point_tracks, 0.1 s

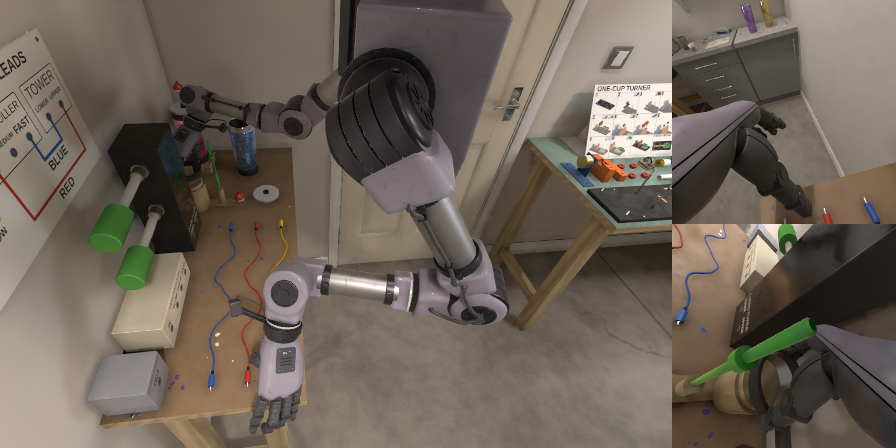R -476 -175 1115, -26 61 75, -41 63 -66, 88, tips 14 -4 125, 25 99 126, 5 99 126, -12 41 58, -27 39 53. L -145 306 638, -41 63 66, -24 -77 59, 96, tips 15 12 123, 26 -105 124, 5 -106 125, -16 -106 122, -40 -102 103. Base. Camera 813, 3 -72 -70
0: (183.7, 138.7, 1.025)
1: (197.3, 159.7, 1.151)
2: (173.9, 177.5, 1.080)
3: (0.014, -0.004, 0.125)
4: (0.025, 0.099, 0.126)
5: (0.005, 0.099, 0.126)
6: (-0.012, 0.041, 0.058)
7: (-0.027, 0.039, 0.053)
10: (275.2, 366.7, 0.559)
11: (252.3, 358.3, 0.672)
12: (259.1, 425.4, 0.604)
13: (0.015, 0.012, 0.123)
14: (0.026, -0.105, 0.124)
15: (0.005, -0.106, 0.125)
16: (-0.016, -0.106, 0.122)
17: (-0.040, -0.102, 0.103)
base: (0.000, 0.000, 0.000)

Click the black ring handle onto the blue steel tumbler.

0: (182.0, 123.5, 1.005)
1: (196.2, 147.4, 1.127)
2: (173.7, 161.6, 1.069)
3: (0.019, 0.047, 0.120)
4: (0.023, 0.075, 0.130)
5: (0.005, 0.071, 0.122)
6: (-0.012, 0.042, 0.056)
7: (-0.027, 0.040, 0.051)
10: (275.2, 366.5, 0.560)
11: (252.3, 358.2, 0.673)
12: (259.1, 425.2, 0.605)
base: (0.000, 0.000, -0.001)
